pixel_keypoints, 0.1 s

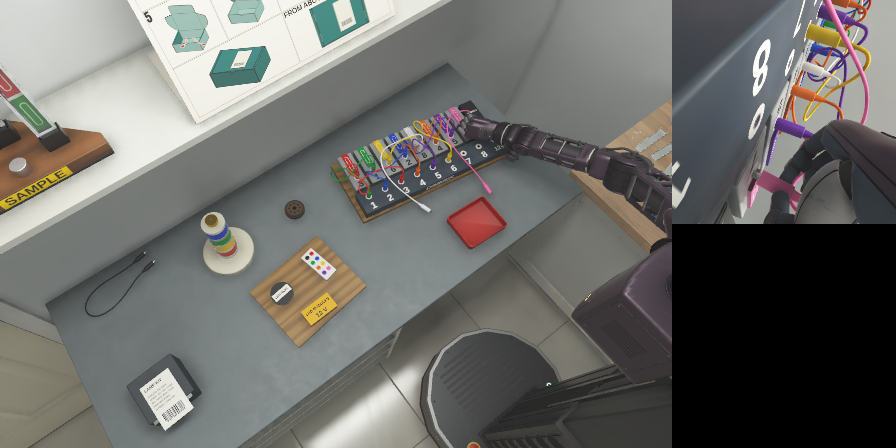R 383 -304 1447, -20 -62 76, -98 16 -13, 0, tips 15 30 90, 16 47 91, 6 37 54, -8 34 48, -18 34 44. Base. Camera 1261, -2 -42 -91

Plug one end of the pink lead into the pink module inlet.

R645376500t503522485i505478482m500501499r500501499l500500500 B500500500
